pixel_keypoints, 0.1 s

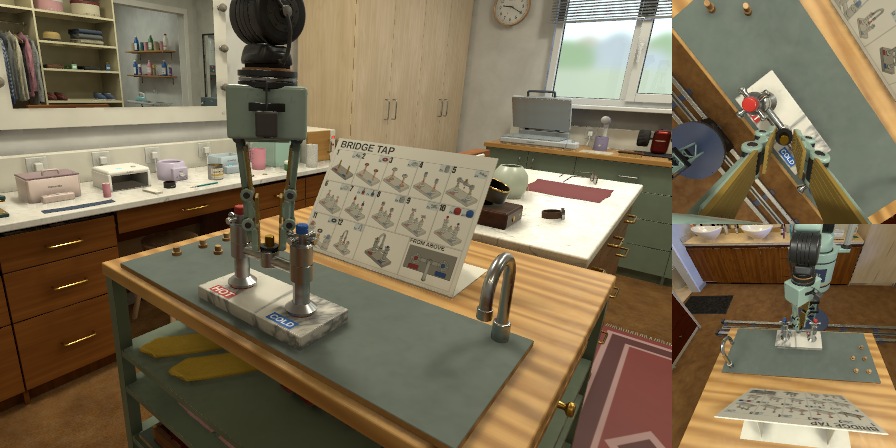R -112 18 741, -4 95 30, 99 0 11, 30. Camera 1257, 4 -95 -30

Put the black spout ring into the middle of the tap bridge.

R432412501421516502445516500
